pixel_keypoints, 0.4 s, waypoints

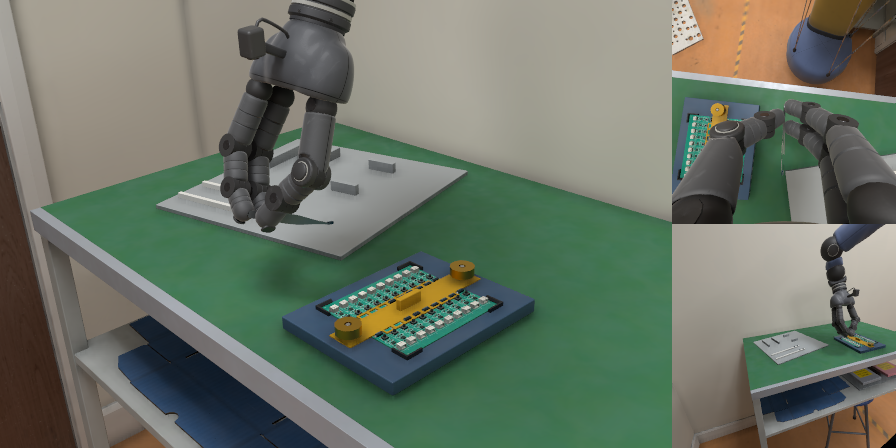R -69 -17 775, -29 95 12, -69 -29 66, 0, tips 0 -10 177, 15 9 178, -15 10 177. Camera 1189, -5 -91 -41

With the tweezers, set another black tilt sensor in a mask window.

R516338401472538394458526397t500514493i500488494m500488495
